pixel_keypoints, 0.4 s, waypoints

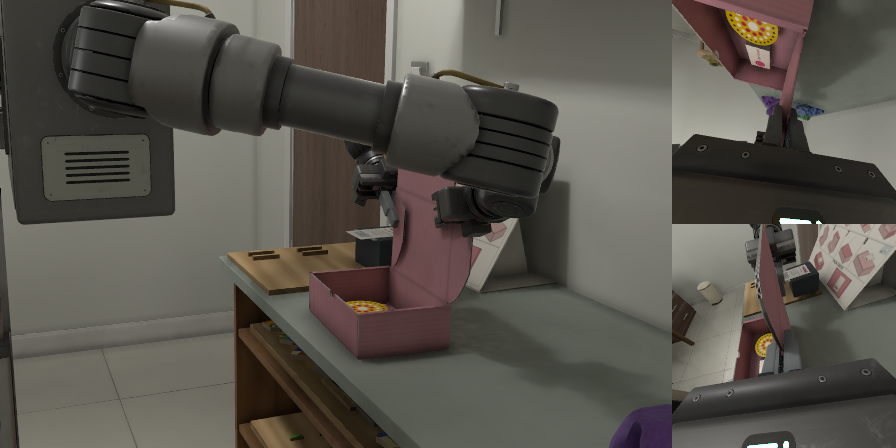R 172 -6 1260, -32 23 92, 94 -2 34, 3. L 112 -8 1418, 24 73 -64, 95 -2 32, 7. Camera 1264, 2 -98 -22

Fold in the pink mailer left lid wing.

R643465500595494498618493503 L543423501566492501556492502
